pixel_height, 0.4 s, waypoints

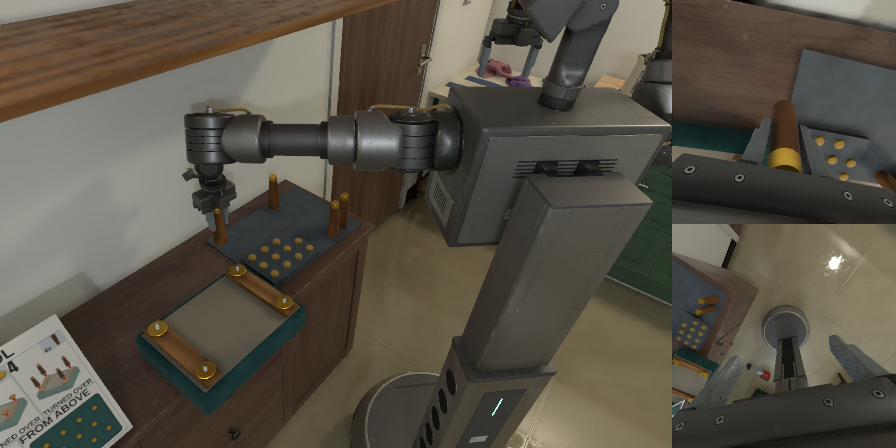R 450 389 1104, 0 100 0, 99 0 13, 110. L -284 818 967, 0 100 1, 66 0 75, 32. Base. Camera 970, 4 64 77, 100 -6 0

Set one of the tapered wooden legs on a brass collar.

R503071581 L187252185499444499468 B500500500
